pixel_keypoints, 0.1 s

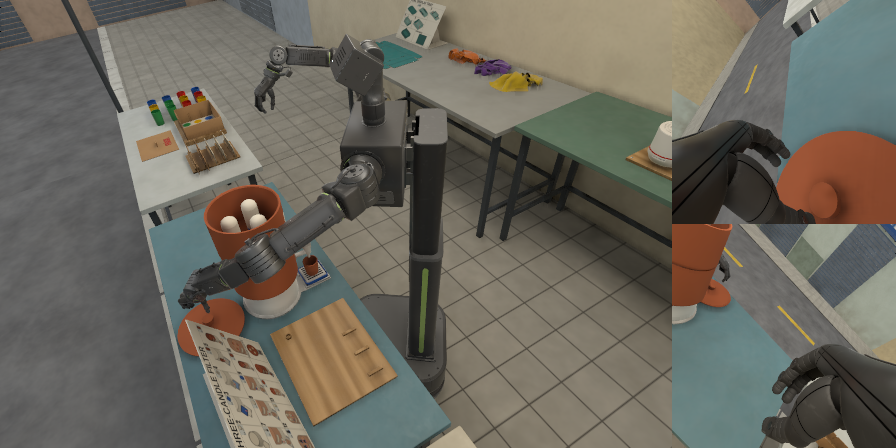R -269 -455 1568, 11 74 66, -82 45 -36, 22, tips 13 22 105, 20 57 105, 5 56 105, -8 34 56, -18 33 50. L -447 270 1305, 11 74 66, 84 28 -46, 56, tips 13 -5 105, 20 -73 105, 5 -73 105, -8 -34 55, -18 -33 50. Base. Camera 1858, -11 -74 -66

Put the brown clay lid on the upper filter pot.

R424283500437323501426331499t500499499i500500500r500500500l500500499 L355596518374635519360624515t500499500i500500500m500500500r500500500l500500500 B500500500
